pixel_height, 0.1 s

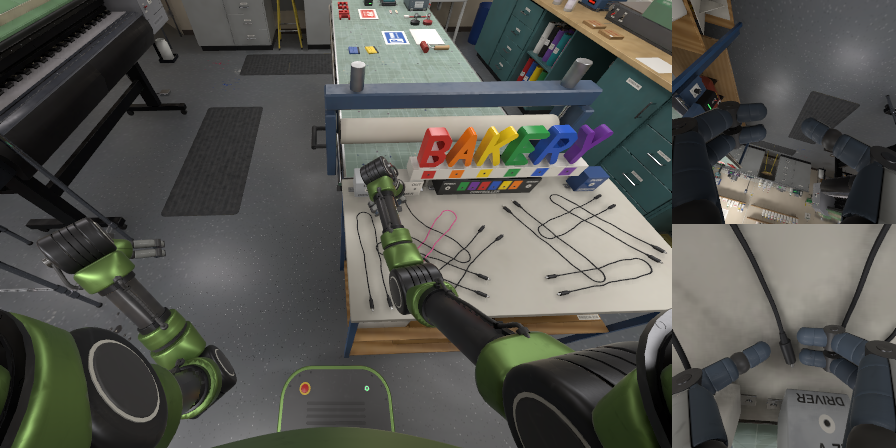R 181 745 577, -2 100 5, -96 -1 -29, 25, tips 0 -21 129, 12 20 131, -12 21 131. L -482 586 319, 11 87 48, -98 19 -11, 31, tips 0 25 130, 12 -24 131, -12 -24 131. Base. Head 0 55. Camera 750, 0 82 57, 100 0 0

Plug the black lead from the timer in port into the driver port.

R384210007500500500501t500498500i500502500m500501500 L150251164500500500501t500500500i500500500m500500500
